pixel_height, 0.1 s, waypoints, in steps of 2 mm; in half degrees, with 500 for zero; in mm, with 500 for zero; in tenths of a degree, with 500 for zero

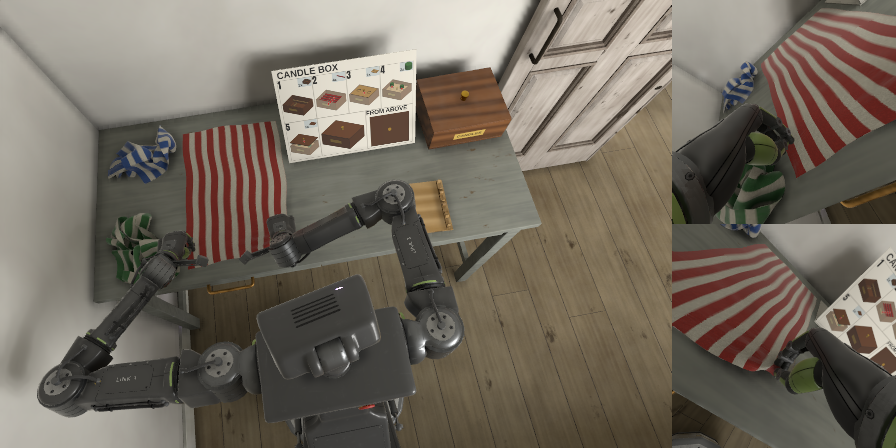R -186 1189 426, -1 100 4, -28 -5 96, 0, tips 18 42 123, 24 57 126, 9 55 125, -10 43 56, -22 42 51. L -448 1189 381, 0 100 5, 17 4 -98, 0, tips 16 -55 119, 24 -54 125, 5 -43 118, -10 -43 56, -22 -42 51. Base. Camera 2052, -2 93 36, 100 2 0

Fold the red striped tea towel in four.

R278233439500500499500t502530485i497483492m496486492r499500500l500500500 L187248439500500501501t504484490i496515493m500501499r500500500l501501501 B500500500
